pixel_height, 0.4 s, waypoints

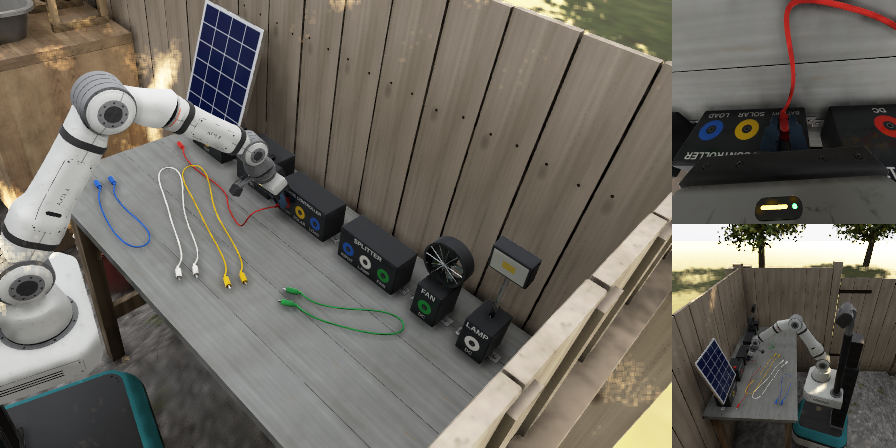R -54 933 1170, 35 90 25, -70 7 71, 13. Base. Camera 986, 7 65 76, 99 -11 0

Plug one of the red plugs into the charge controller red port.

R279200054500499500517 B500500500
